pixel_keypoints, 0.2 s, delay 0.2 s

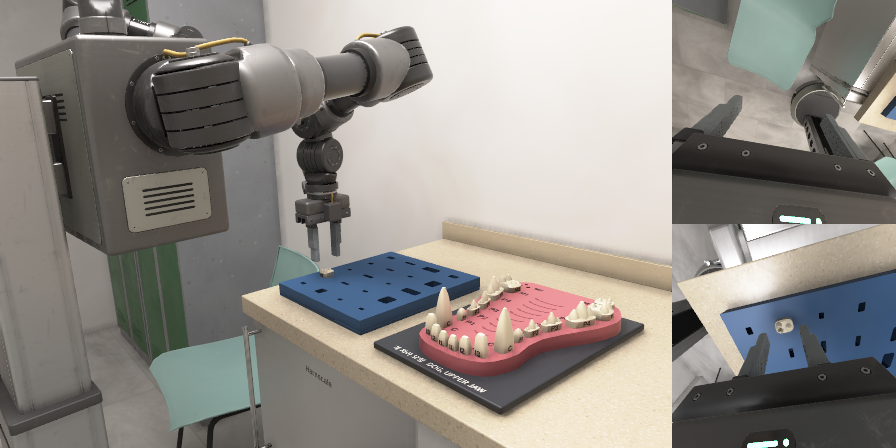R -22 62 1135, 5 97 23, 80 -18 58, 43. L -353 -180 1413, 5 97 23, 65 14 -75, 110. Base. Camera 400, -5 -97 -23

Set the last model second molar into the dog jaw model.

R487486507478572506501562507 L363330500 B500500500
